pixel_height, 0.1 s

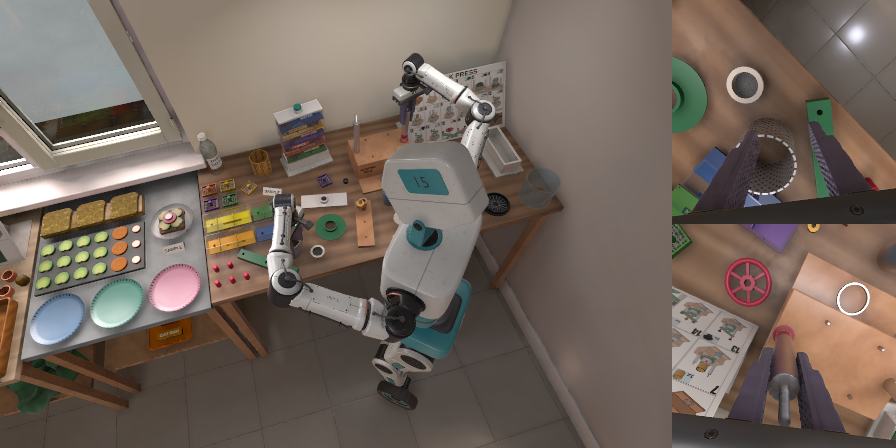R 226 1163 1255, 0 100 0, -85 0 -53, 26. L -218 1263 730, 0 100 0, -37 0 -93, 57. Base. Camera 1391, -5 84 54, 100 5 0

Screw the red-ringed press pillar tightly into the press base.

R405118228500512500490 B500500500
